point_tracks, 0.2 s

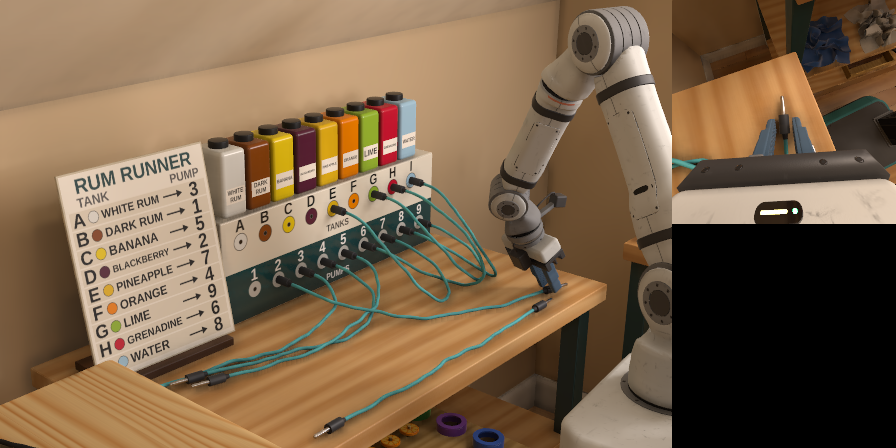R 407 111 1959, 43 72 54, 54 28 -80, 23. Base. Camera 799, -1 -94 -34
0: (527.2, 236.4, 1.894)
1: (540.0, 277.7, 1.976)
2: (555.9, 285.0, 1.942)
base: (0.000, 0.000, 0.000)

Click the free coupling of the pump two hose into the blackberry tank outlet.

0: (527.1, 238.8, 1.896)
1: (539.8, 279.9, 1.978)
2: (555.7, 287.2, 1.943)
